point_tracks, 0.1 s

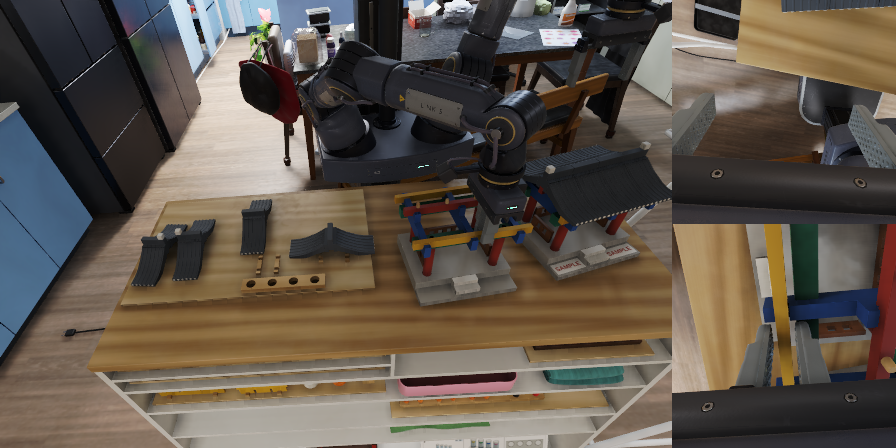R 271 15 691, 8 73 68, -13 -67 73, 18. L 564 -316 811, 8 73 68, -99 15 -5, 110. Base. Camera 650, -8 -73 -68
0: (496.9, 178.2, 0.609)
1: (487.4, 238.4, 0.677)
2: (478.8, 224.3, 0.705)
10: (622.3, 14.2, 0.729)
11: (568.7, 79.8, 0.808)
12: (626.2, 72.0, 0.814)
base: (0.000, 0.000, 0.000)

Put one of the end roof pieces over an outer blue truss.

0: (497.6, 174.4, 0.605)
1: (488.7, 236.5, 0.671)
2: (478.7, 220.2, 0.703)
10: (622.2, 14.2, 0.729)
11: (568.7, 79.9, 0.808)
12: (626.2, 71.9, 0.814)
